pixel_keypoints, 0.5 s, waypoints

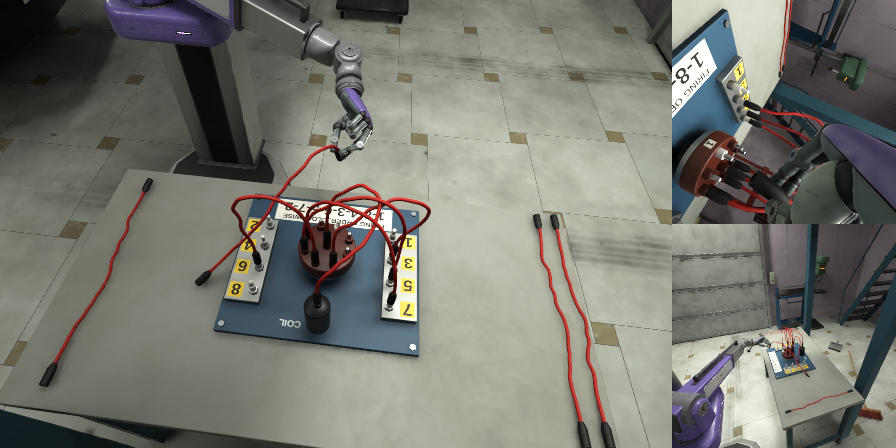R 8 -165 877, -56 81 -17, 81 49 -33, 9, tips 16 35 121, 23 60 122, 8 58 122, -8 28 64, -17 31 57. Base. Camera 823, 2 -57 -82

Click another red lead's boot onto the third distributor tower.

R542404471510460436519466440t504530484i497484495m497485492r500500499l501500501 B500500500
